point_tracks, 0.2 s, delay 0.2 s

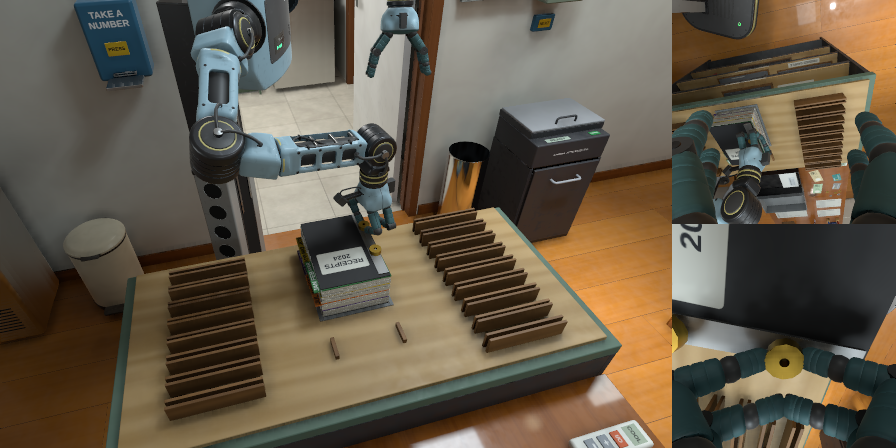R 80 11 1011, 1 76 65, -46 -57 68, 17, tips 19 -16 108, 19 17 108, -19 5 103, -19 -5 103. L 147 -365 1036, 3 89 46, 100 -5 4, 112, tips 19 66 131, 19 -66 131, -19 -66 131, -19 66 131. Base. Camera 768, -2 -76 -65
0: (372.0, 185.3, 0.933)
1: (374.0, 232.6, 0.998)
2: (365.8, 223.3, 1.024)
3: (0.019, -0.016, 0.108)
4: (0.019, 0.017, 0.108)
5: (-0.019, 0.005, 0.103)
6: (-0.019, -0.005, 0.103)
10: (398.9, 12.5, 0.981)
11: (424.5, 67.6, 1.038)
12: (369.3, 69.8, 1.033)
13: (0.019, 0.066, 0.131)
14: (0.019, -0.066, 0.131)
15: (-0.019, -0.066, 0.131)
16: (-0.019, 0.066, 0.131)
base: (0.000, 0.000, 0.000)

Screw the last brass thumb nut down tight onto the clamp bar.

0: (371.6, 190.8, 0.918)
1: (366.8, 235.9, 0.990)
2: (372.1, 230.7, 1.003)
3: (0.019, -0.006, 0.102)
4: (0.019, 0.001, 0.097)
5: (-0.019, 0.002, 0.100)
6: (-0.019, -0.001, 0.100)
10: (398.8, 12.5, 0.981)
11: (424.5, 67.7, 1.038)
12: (369.3, 69.9, 1.033)
